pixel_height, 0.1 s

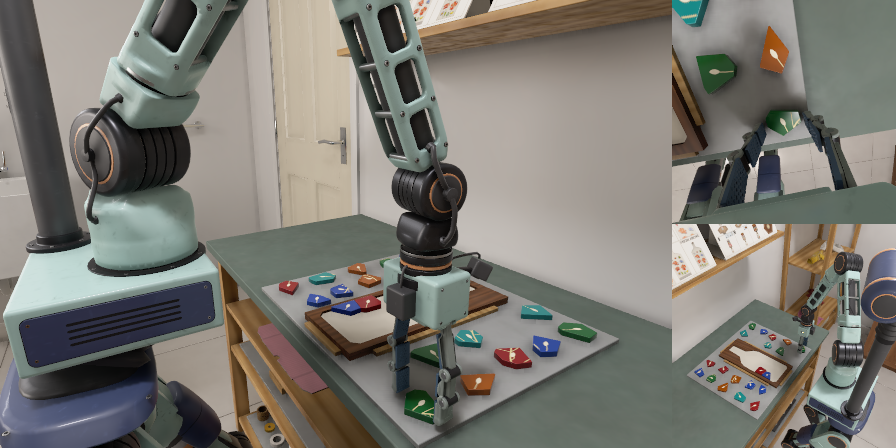R 106 378 486, 0 100 0, 56 0 -83, 67. Base. Camera 419, -1 27 96, 100 3 0

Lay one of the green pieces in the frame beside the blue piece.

R420392038500500500500 B500500500
